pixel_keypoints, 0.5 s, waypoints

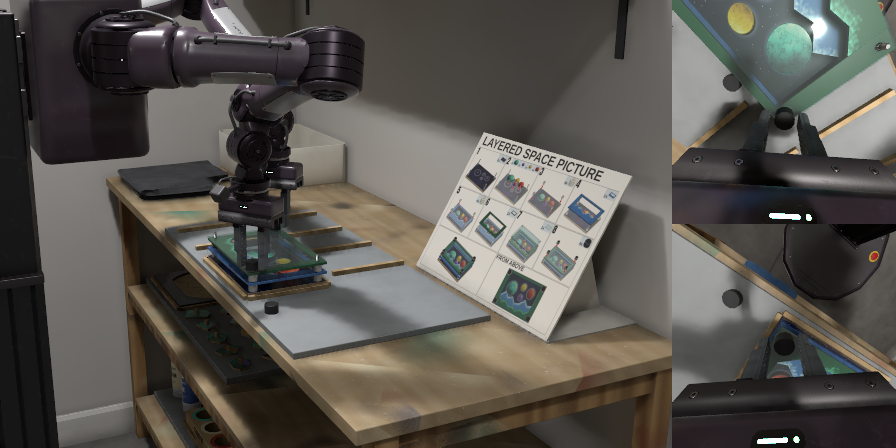R -150 66 1644, 0 96 28, -89 -13 43, 34. L -126 -8 1883, 0 96 28, -95 -9 30, 33. Base. Camera 609, 0 -96 -28

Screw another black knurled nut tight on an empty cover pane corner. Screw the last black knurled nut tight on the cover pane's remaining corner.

R414435495428536496405530493 L437392497426476496450479497 B500500500
